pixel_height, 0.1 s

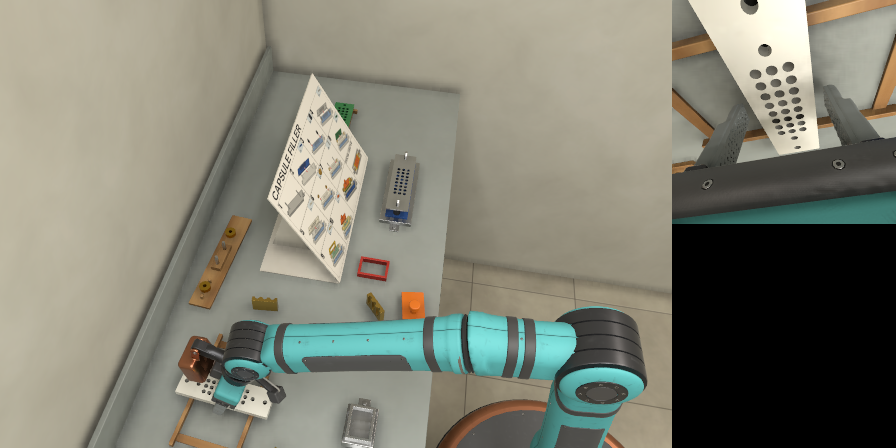R -213 1156 521, -32 94 9, -27 0 -96, 73. Base. Camera 1185, 0 77 64, 100 -1 0

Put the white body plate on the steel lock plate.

R225390029500500500473 B500500500
